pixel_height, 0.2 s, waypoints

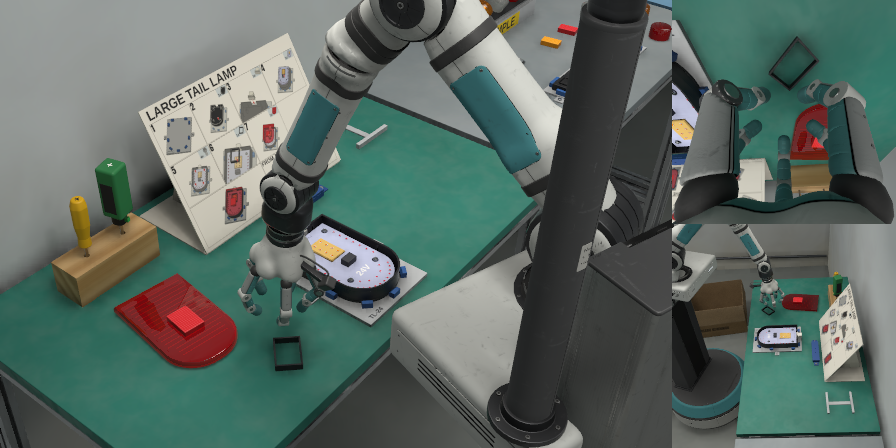R -80 1045 1117, -9 99 6, -99 -10 12, 61, tips 0 -39 147, 37 -12 147, 23 31 146, -23 31 146, -37 -12 147. Base. Camera 1140, 1 62 79, 100 -2 0

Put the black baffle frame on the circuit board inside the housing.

R284322054494507492501i500500500m500500500r500500500l500500500 B500500500
